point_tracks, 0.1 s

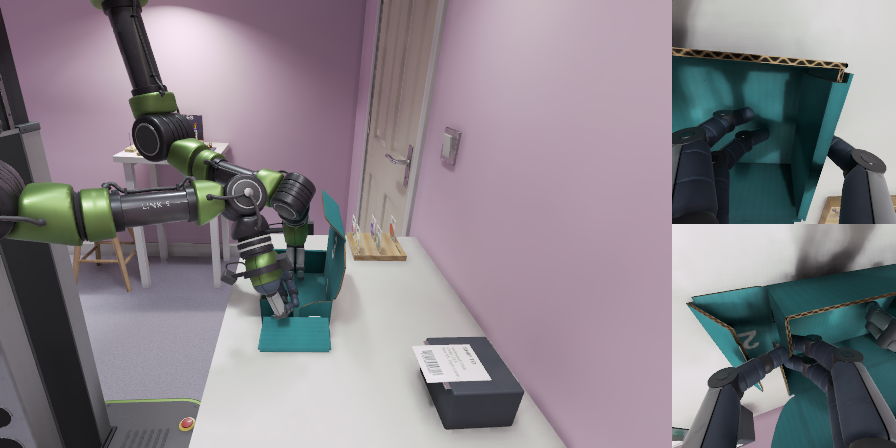R -92 163 718, 30 73 62, -9 -63 77, 0, tips 0 -3 139, 12 9 143, -12 6 142. L -98 115 903, -3 90 43, -5 -43 90, 46, tips 0 32 145, 12 -40 144, -12 -23 145. Base. Camera 1304, 7 -92 -39
0: (262.9, 265.7, 0.643)
1: (288.4, 309.6, 0.710)
2: (288.5, 301.4, 0.725)
3: (0.000, -0.003, 0.139)
4: (0.012, 0.009, 0.143)
5: (-0.012, 0.006, 0.142)
10: (294.9, 226.0, 0.852)
11: (296.2, 262.5, 0.933)
12: (295.0, 277.0, 0.873)
13: (0.000, 0.032, 0.145)
14: (0.012, -0.040, 0.144)
15: (-0.012, -0.023, 0.145)
base: (0.000, 0.000, 0.000)

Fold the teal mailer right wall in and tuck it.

0: (260.4, 267.9, 0.643)
1: (287.9, 311.4, 0.708)
2: (288.3, 303.1, 0.724)
3: (0.000, 0.012, 0.131)
4: (0.012, -0.009, 0.135)
5: (-0.012, -0.006, 0.137)
10: (293.2, 230.6, 0.856)
11: (295.0, 267.1, 0.933)
12: (294.0, 278.9, 0.888)
13: (0.000, 0.025, 0.144)
14: (0.012, -0.029, 0.146)
